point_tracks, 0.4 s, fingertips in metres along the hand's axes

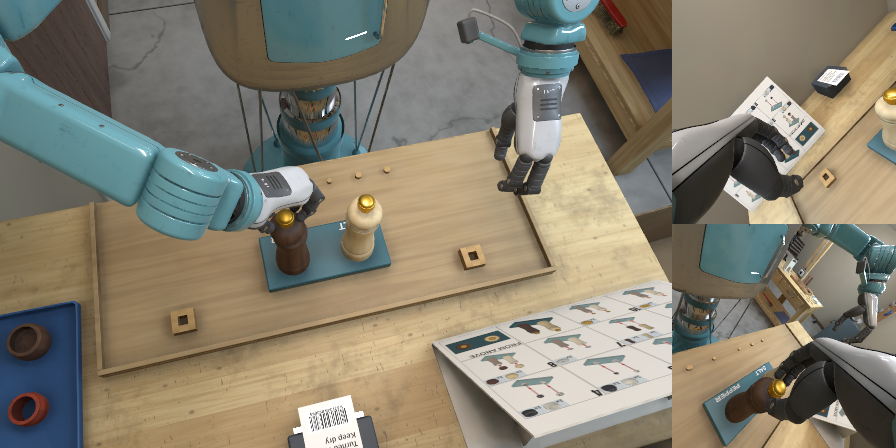R -71 -8 673, -5 41 91, 85 -47 25, 29, tips 15 24 124, 24 69 126, 7 69 126. L 228 -75 668, -4 41 91, -13 -91 40, 31, tips 15 -24 124, 24 -70 125, 7 -70 125. Base. Camera 819, 4 -41 -91
0: (277.2, 171.9, 0.564)
1: (266.4, 225.3, 0.667)
2: (298.4, 208.4, 0.680)
3 thumb: (0.015, 0.024, 0.124)
4 index: (0.024, 0.069, 0.126)
5 middle: (0.007, 0.069, 0.126)
10: (542.8, 111.6, 0.559)
11: (500.1, 150.5, 0.679)
12: (510.5, 183.4, 0.658)
13 thumb: (0.015, -0.024, 0.124)
14 index: (0.024, -0.070, 0.125)
15 middle: (0.007, -0.070, 0.125)
base: (0.000, 0.000, 0.000)

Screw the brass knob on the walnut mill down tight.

0: (278.0, 170.8, 0.565)
1: (275.3, 231.0, 0.665)
2: (292.1, 201.2, 0.684)
10: (542.9, 111.3, 0.560)
11: (500.2, 150.1, 0.679)
12: (510.6, 183.2, 0.658)
13 thumb: (0.016, -0.024, 0.125)
